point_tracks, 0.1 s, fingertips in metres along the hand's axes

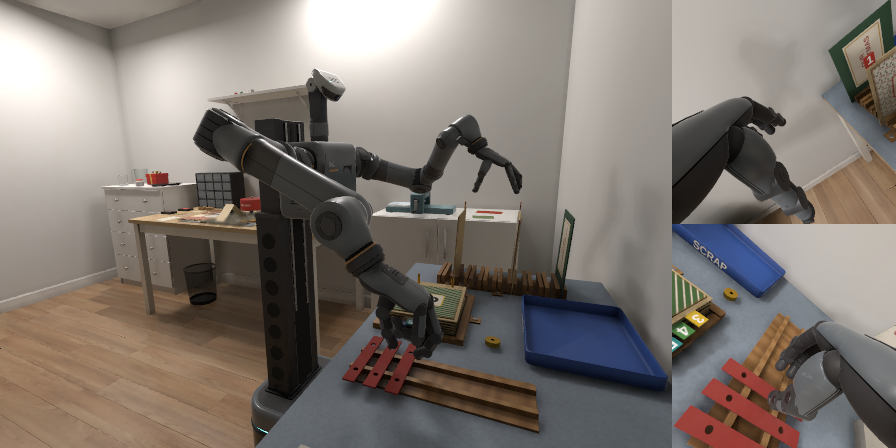R 111 188 546, 3 98 20, 90 6 -43, 26, tips 17 25 123, 25 68 124, 6 68 124, -13 40 67. L 507 -111 1096, 3 98 19, -89 -6 46, 96, tips 17 13 122, 29 -106 123, 6 -107 125, -18 -107 121. Base. Camera 348, -3 -98 -19
0: (406.2, 269.9, 0.522)
1: (391.3, 339.2, 0.556)
2: (420.3, 345.3, 0.536)
3 thumb: (0.017, 0.025, 0.123)
4 index: (0.025, 0.068, 0.124)
5 middle: (0.006, 0.068, 0.124)
6 ring: (-0.013, 0.040, 0.067)
10: (497.0, 149.4, 1.073)
11: (475.1, 187.8, 1.122)
12: (515.4, 188.3, 1.069)
13 thumb: (0.017, 0.013, 0.122)
14 index: (0.029, -0.106, 0.123)
15 middle: (0.006, -0.107, 0.125)
16 ring: (-0.018, -0.107, 0.121)
base: (0.000, 0.000, 0.000)

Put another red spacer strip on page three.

0: (406.7, 271.4, 0.522)
1: (391.8, 340.5, 0.557)
2: (421.0, 346.7, 0.536)
5 middle: (0.006, 0.069, 0.124)
6 ring: (-0.013, 0.040, 0.066)
10: (497.0, 149.4, 1.073)
11: (475.2, 187.8, 1.122)
12: (515.4, 188.3, 1.069)
